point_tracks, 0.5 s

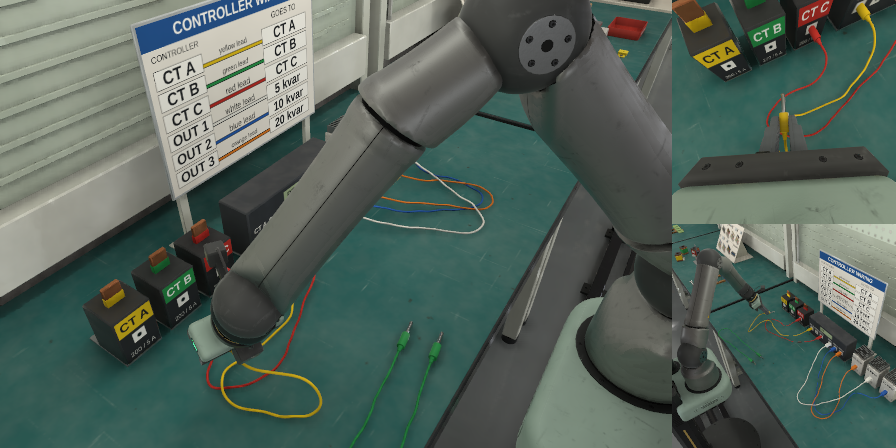R -155 167 738, -29 38 88, 83 -36 43, 12. Base. Camera 684, 0 -78 -62
0: (237.3, 321.0, 0.633)
1: (216.7, 344.3, 0.732)
2: (237.4, 334.0, 0.745)
base: (0.000, 0.000, 0.000)

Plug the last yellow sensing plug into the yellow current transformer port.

0: (185.0, 323.1, 0.673)
1: (162.5, 353.4, 0.759)
2: (173.0, 344.5, 0.771)
